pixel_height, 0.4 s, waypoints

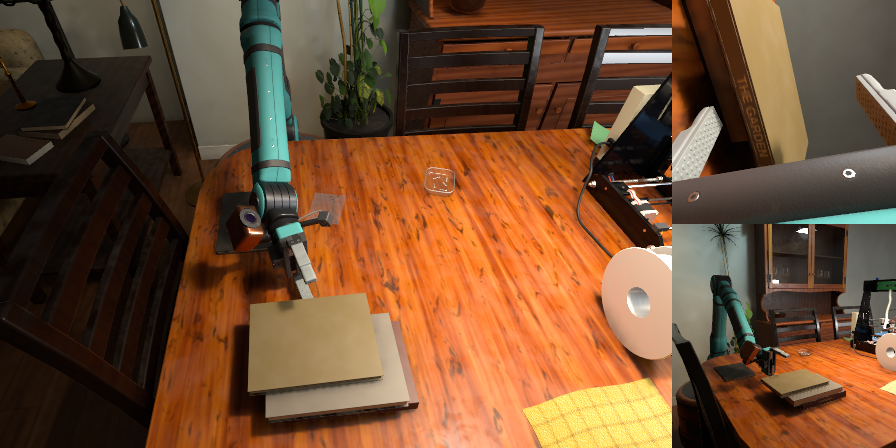R -45 599 443, 38 15 -91, 1 -99 -16, 110. Camera 680, 0 69 72, 100 0 0

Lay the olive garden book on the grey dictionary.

R311282117500500500500
